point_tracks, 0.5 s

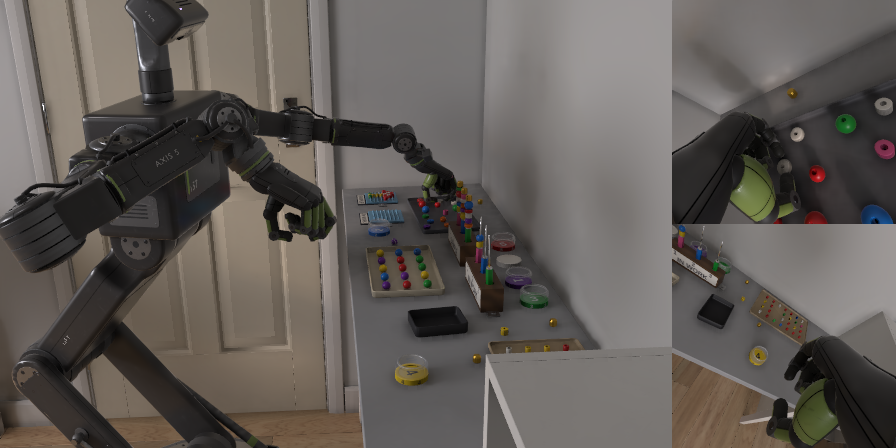R -55 31 1174, 4 94 34, 100 -1 -10, 13, tips 17 27 106, 18 67 107, 7 44 74, -10 40 66, -21 39 60. L 292 -58 2094, 4 94 33, -93 16 -33, 10, tips 17 -29 106, 18 -65 108, 6 -43 74, -10 -40 66, -21 -39 59. Base. Camera 660, -4 -94 -34
0: (295.3, 169.4, 1.133)
1: (289.6, 242.9, 1.176)
2: (310.3, 242.8, 1.173)
3: (0.017, 0.027, 0.106)
4: (0.018, 0.067, 0.107)
5: (0.007, 0.044, 0.074)
6: (-0.010, 0.040, 0.066)
7: (-0.021, 0.039, 0.060)
10: (439.4, 160.8, 2.054)
11: (434.3, 203.0, 2.089)
12: (443.8, 201.4, 2.099)
13: (0.017, -0.029, 0.106)
14: (0.018, -0.065, 0.108)
15: (0.006, -0.043, 0.074)
16: (-0.010, -0.040, 0.066)
17: (-0.021, -0.039, 0.059)
base: (0.000, 0.000, 0.000)

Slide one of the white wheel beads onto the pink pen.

0: (295.1, 169.4, 1.133)
1: (289.4, 242.9, 1.176)
2: (310.2, 242.7, 1.172)
6: (-0.010, 0.041, 0.065)
10: (439.3, 160.9, 2.054)
11: (434.9, 203.0, 2.090)
12: (443.0, 201.7, 2.099)
13: (0.017, -0.031, 0.106)
14: (0.018, -0.060, 0.108)
